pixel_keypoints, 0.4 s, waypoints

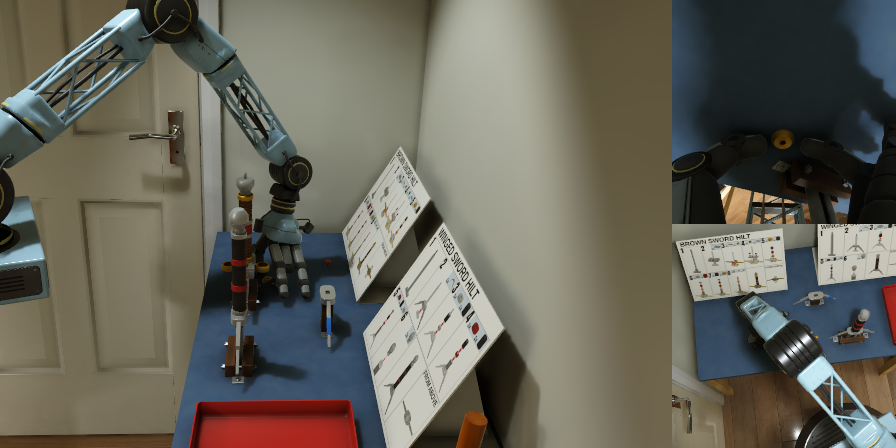R -168 137 1739, -22 96 19, 56 28 -78, 40, tips 0 -33 157, 30 124 157, 0 30 161, -30 124 157. Camera 791, 4 -93 -37

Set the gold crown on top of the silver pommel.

R441513500426577497436588503t500506501m500494500r500499500
